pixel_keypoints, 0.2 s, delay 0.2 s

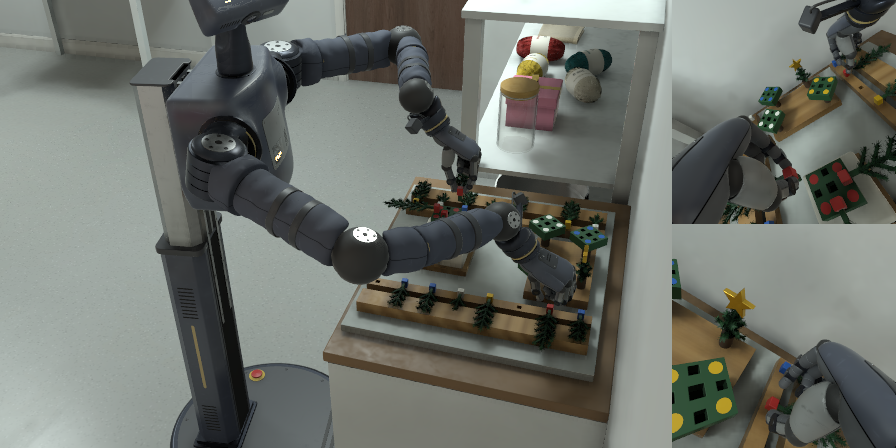R 426 146 1565, 10 74 66, 94 15 -31, 16, tips 15 25 124, 15 68 126, 7 43 74, -10 40 66, -22 39 59. L 270 -80 1721, 3 87 49, -95 -13 29, 1, tips 15 -36 124, 16 -59 125, 6 -45 63, -10 -42 57, -22 -41 51. Base. Camera 1100, -5 -83 -56

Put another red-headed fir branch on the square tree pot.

R718543500702606501723611499t500500500i500500500m500500500r500500500l500500500 L614378499608452499615454500t501489496i502510497m500500500r499499499l500500500 B500500500
